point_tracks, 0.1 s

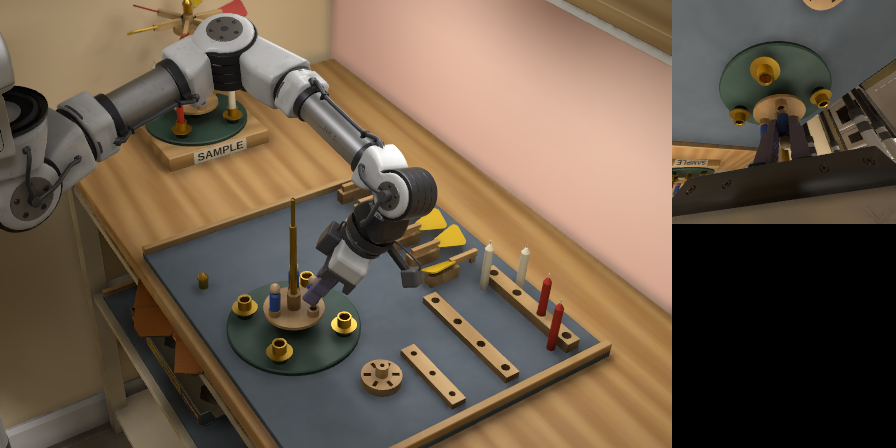R -30 95 1325, -53 60 60, -22 58 -78, 15. Base. Camera 973, 2 -80 -60
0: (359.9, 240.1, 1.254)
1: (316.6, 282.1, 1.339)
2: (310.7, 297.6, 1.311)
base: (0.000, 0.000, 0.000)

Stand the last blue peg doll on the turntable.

0: (359.3, 243.7, 1.257)
1: (315.0, 288.6, 1.336)
2: (311.6, 297.5, 1.321)
